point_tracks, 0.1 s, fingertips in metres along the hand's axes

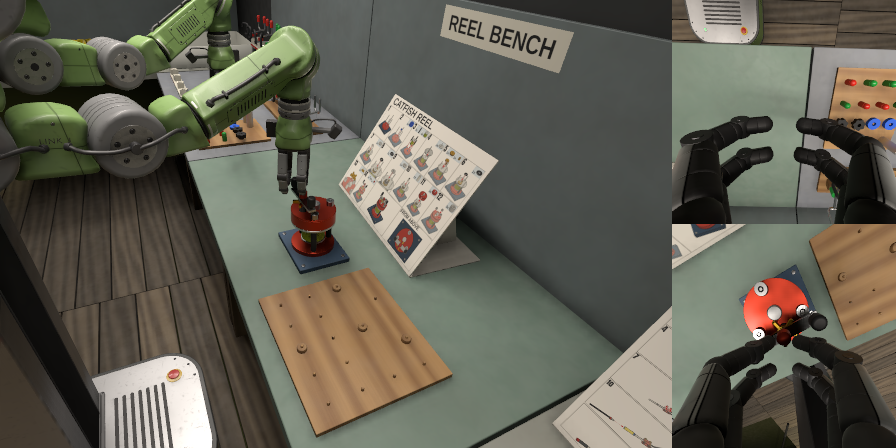R -86 -83 826, -6 82 57, -3 57 -82, 18, tips 18 -17 146, 18 17 146, -18 17 146, -18 -17 147. L -318 -355 1144, -5 82 58, -43 -54 73, 22, tips 18 19 130, 18 -19 131, -18 -19 131, -18 19 131. Base. Camera 588, 6 -82 -57
0: (293.4, 128.1, 0.757)
1: (294.6, 178.8, 0.842)
2: (292.5, 187.8, 0.810)
3 thumb: (0.018, -0.017, 0.146)
4 index: (0.018, 0.017, 0.146)
5 middle: (-0.018, 0.017, 0.146)
6 ring: (-0.018, -0.017, 0.147)
10: (219.9, 55.4, 1.075)
11: (223.0, 97.3, 1.159)
12: (226.3, 101.9, 1.128)
13 thumb: (0.018, 0.019, 0.130)
14 index: (0.018, -0.019, 0.131)
15 middle: (-0.018, -0.019, 0.131)
16 ring: (-0.018, 0.019, 0.131)
base: (0.000, 0.000, 0.000)

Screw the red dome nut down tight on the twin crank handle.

0: (293.3, 134.3, 0.764)
1: (294.3, 184.1, 0.848)
2: (292.4, 193.2, 0.816)
13 thumb: (0.018, 0.020, 0.130)
